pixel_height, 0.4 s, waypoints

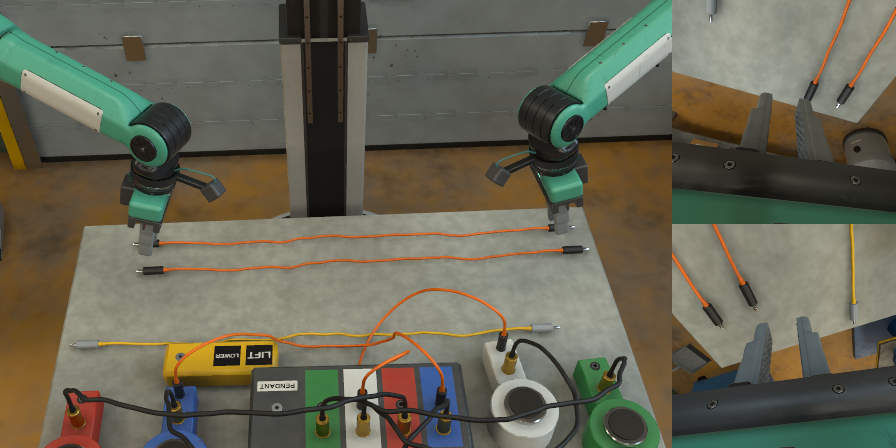R -294 982 879, -22 97 -8, -6 -10 -99, 24. L 346 971 912, 22 97 -4, -14 7 99, 22. Base. Camera 1108, 0 73 68, 100 0 0

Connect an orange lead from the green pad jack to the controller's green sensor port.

R151251053510488539500 L575231052511508462500 B500500500
